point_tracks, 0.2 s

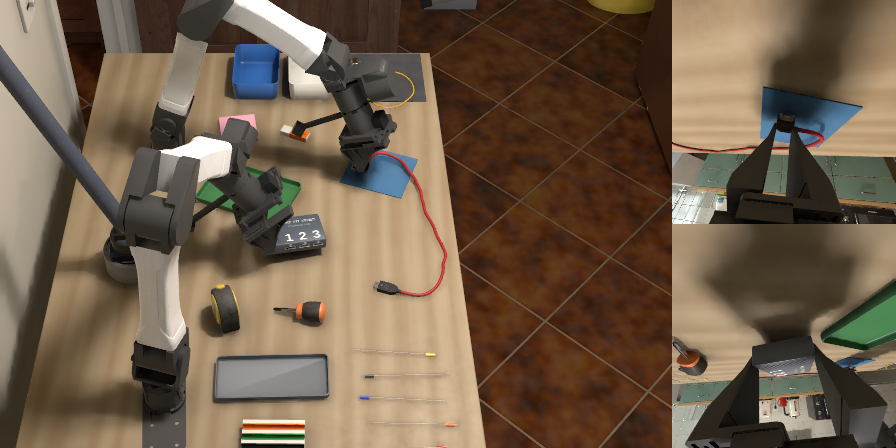R -132 21 1802, 54 48 69, -25 -69 68, 70. L 50 -122 1947, 39 72 58, 34 -69 64, 20. Camera 2232, 2 -68 -73
0: (223.6, 202.0, 1.719)
1: (268.7, 251.5, 1.771)
2: (258.8, 217.8, 1.832)
10: (336.9, 115.1, 1.878)
11: (363.1, 155.8, 1.960)
12: (356.8, 168.7, 1.934)

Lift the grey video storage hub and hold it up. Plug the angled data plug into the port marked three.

0: (232.2, 193.8, 1.710)
1: (277.4, 237.4, 1.775)
2: (261.1, 209.8, 1.826)
10: (335.6, 111.0, 1.863)
11: (362.8, 152.4, 1.943)
12: (358.5, 162.4, 1.924)
